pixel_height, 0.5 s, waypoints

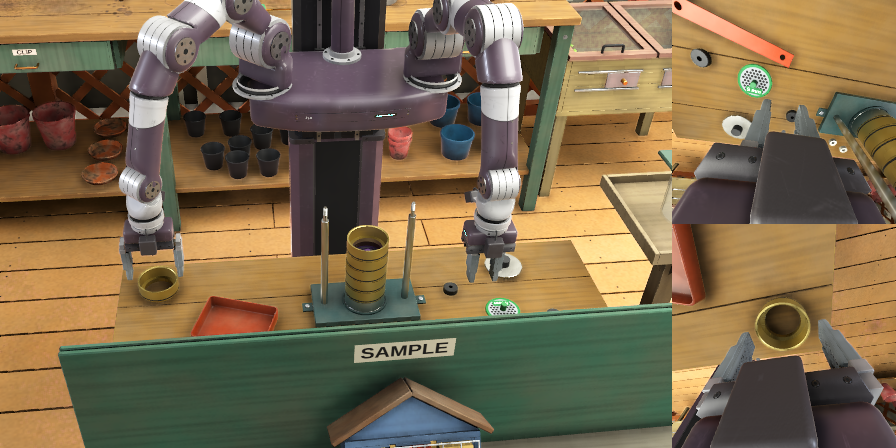R -362 1107 1246, 0 100 0, -99 0 -12, 94. L 314 1050 1186, 0 100 0, -99 0 -11, 36. Base. Camera 1168, 1 62 79, 100 -2 0

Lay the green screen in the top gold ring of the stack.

R154269061500500500501 L506290057500499499500 B500500500
